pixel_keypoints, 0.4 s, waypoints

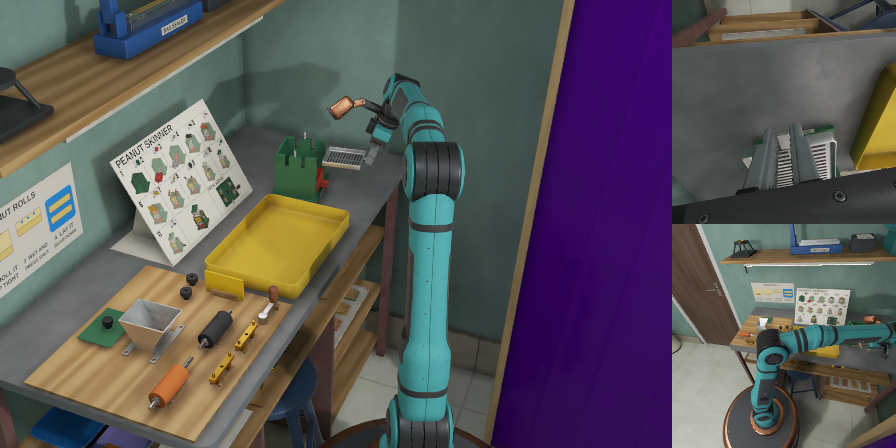R 96 -185 2190, -36 75 56, -21 52 -83, 13. Base. Camera 1146, 2 -84 -54

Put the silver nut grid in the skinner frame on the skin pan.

R546372514531420511530425516 B500500500
